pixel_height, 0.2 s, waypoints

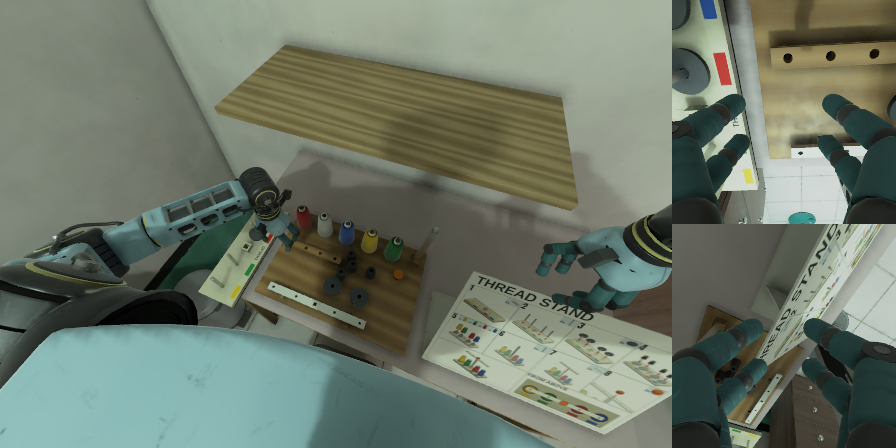R 380 396 131, 0 100 -1, 11 -1 -99, 29, tips 19 -23 131, 19 23 131, -19 23 131, -19 -23 131. L -163 612 333, 0 100 0, 90 0 -43, 57, tips 19 37 132, 19 -37 131, -19 -37 131, -19 37 131. Base. Head 18 58. Camera 730, 0 85 53, 100 0 0

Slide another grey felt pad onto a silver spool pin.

R562281335500500500501t500500500i500500500m500500500r500500500 L303255103500511499501t500500500i500500500m500500500r500500501 B500500500 E499500
